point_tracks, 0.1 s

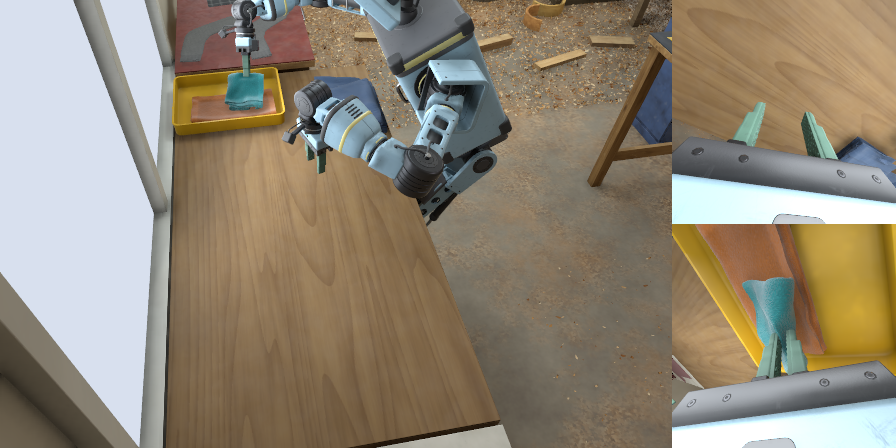R -318 -539 1925, -1 94 35, 4 -35 94, 9. L -55 -167 1457, 0 66 76, -50 -66 57, 50. Base. Camera 1198, 0 -66 -75
0: (244.4, 36.6, 1.883)
1: (245.1, 72.5, 1.911)
2: (246.7, 71.8, 1.938)
10: (313.4, 126.1, 1.366)
11: (308.8, 153.7, 1.476)
12: (321.1, 168.9, 1.437)
base: (0.000, 0.000, 0.000)

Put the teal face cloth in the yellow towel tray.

0: (242.5, 33.9, 1.854)
1: (244.4, 70.3, 1.894)
2: (245.6, 69.1, 1.917)
base: (0.000, 0.000, -0.001)
